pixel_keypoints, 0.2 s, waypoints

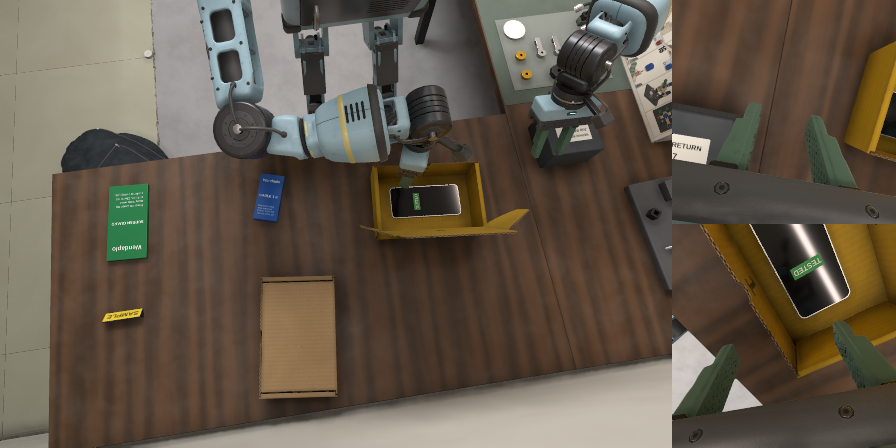R 152 -127 953, 0 26 96, -21 94 -26, 83. L 439 -155 943, 4 65 76, -99 12 -6, 40. Base. Camera 1008, 1 -26 -96

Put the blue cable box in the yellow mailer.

R547378501553385499530445503 L729314500695390500723385500 B500500500
